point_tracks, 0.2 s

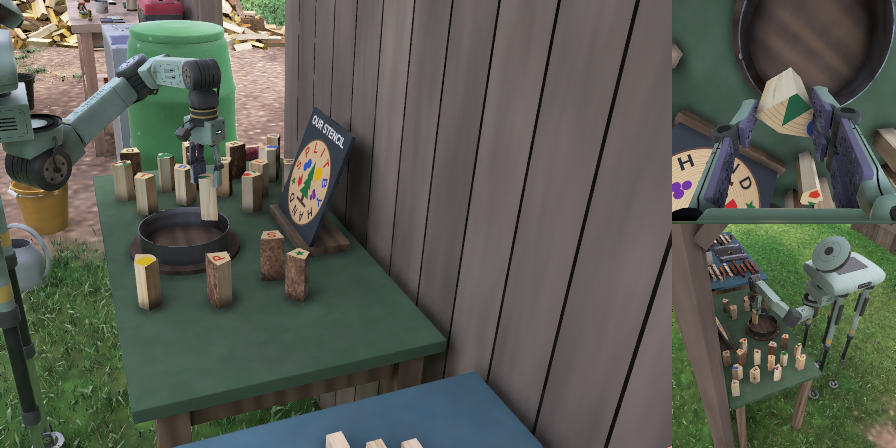R -308 -114 1525, -3 90 44, -85 -26 47, 48. Base. Camera 775, 4 -90 -44
0: (204.0, 127.7, 1.472)
1: (217.9, 178.9, 1.509)
2: (196.5, 172.6, 1.541)
base: (0.000, 0.000, 0.000)

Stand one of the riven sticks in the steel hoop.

0: (197.8, 129.5, 1.471)
1: (210.2, 180.6, 1.509)
2: (191.3, 174.3, 1.539)
